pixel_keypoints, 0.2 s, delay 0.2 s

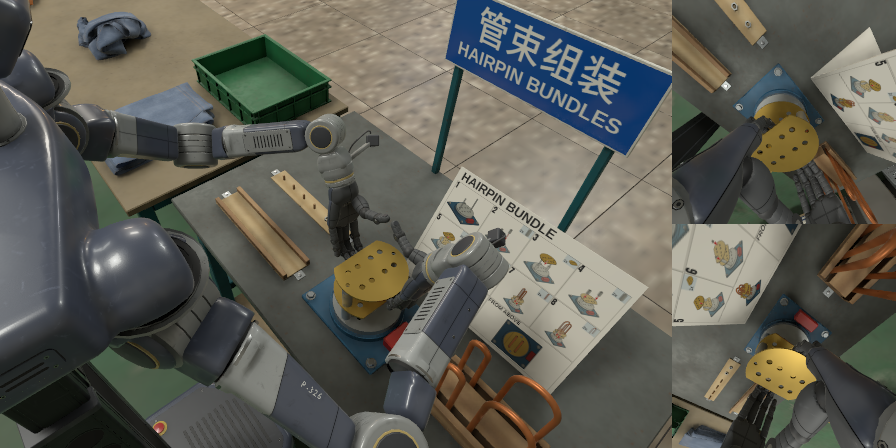R 111 66 881, -60 -37 71, 12 83 54, 96, tips 15 -36 106, 21 130 107, 4 131 108, -13 131 104, -30 124 85. L 78 38 905, 55 79 -25, 26 -45 -85, 96, tips 15 36 106, 21 -130 107, 3 -130 108, -13 -131 104, -30 -124 85. Base. Camera 942, 1 -66 -76

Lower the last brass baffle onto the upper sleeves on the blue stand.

R601595504553515503556585503t500500500i499498501m500499500r500498501l500501499 L505459501547510502528545502t500500500i500502501m501500500r500501501l500499500 B500500500
